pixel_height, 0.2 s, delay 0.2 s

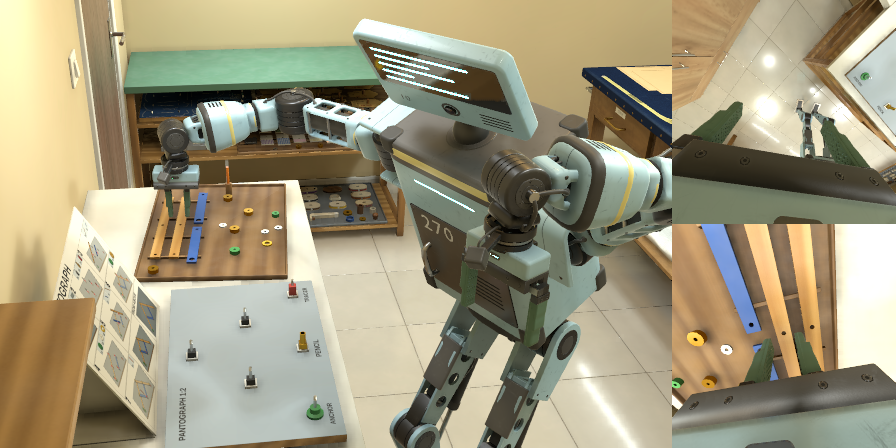R -388 1010 1936, 0 100 0, -100 0 -6, 31. L 239 679 994, 0 100 0, -61 0 79, 110. Base. Camera 1067, 1 47 88, 100 -1 0

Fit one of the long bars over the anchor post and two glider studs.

R179219033 B500500500
